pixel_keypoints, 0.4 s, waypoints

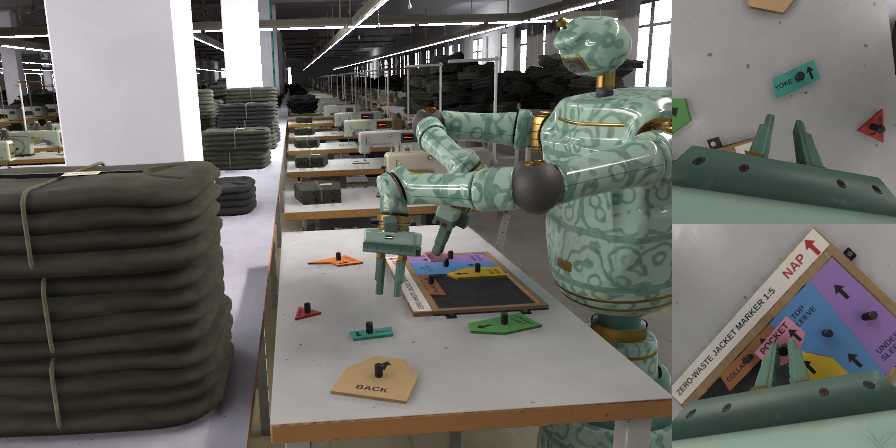R 253 59 1545, -27 88 39, 49 -22 84, 12. L 107 134 1277, -8 100 -2, -91 -7 41, 28. Base. Camera 491, -3 -97 -23

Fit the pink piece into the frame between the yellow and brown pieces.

R628489480609556485613552478 L552524472531609476551616467 B500500500
